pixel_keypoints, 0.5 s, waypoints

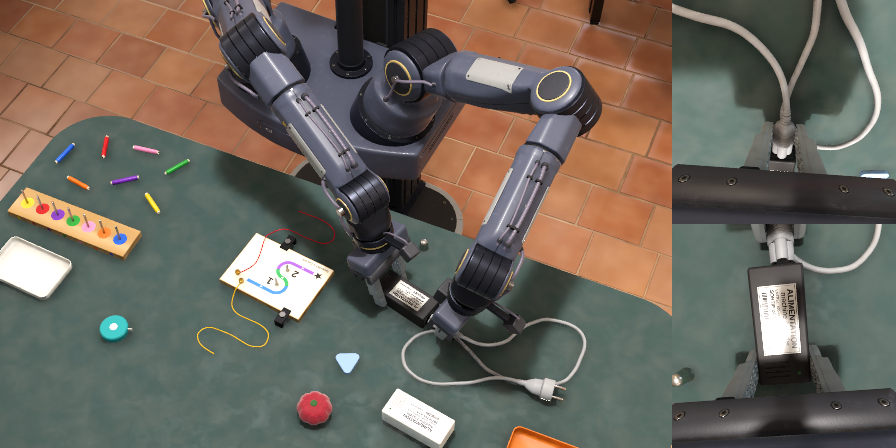R 96 113 1854, 24 70 67, -64 64 -44, 50. L 190 174 1791, -16 45 88, -63 64 -44, 23. Camera 1575, -4 -60 -80

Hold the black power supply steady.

R539525500563578499543611502 L629615503605658506612646500
